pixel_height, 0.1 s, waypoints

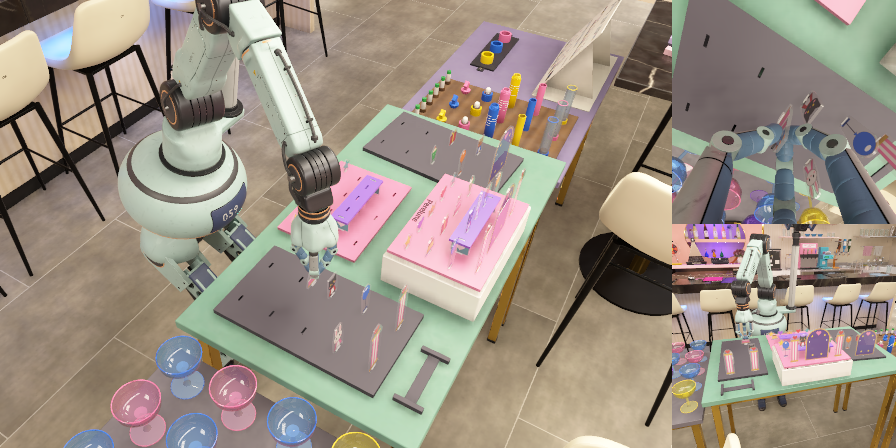R -31 915 822, 0 100 -1, 86 0 -51, 0, tips 0 -10 146, 5 4 146, -5 4 145. Base. Camera 1019, 1 69 72, 100 -1 0

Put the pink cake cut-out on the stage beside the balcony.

R329217113501499500538t500529479i468480467m532480468 B500500500
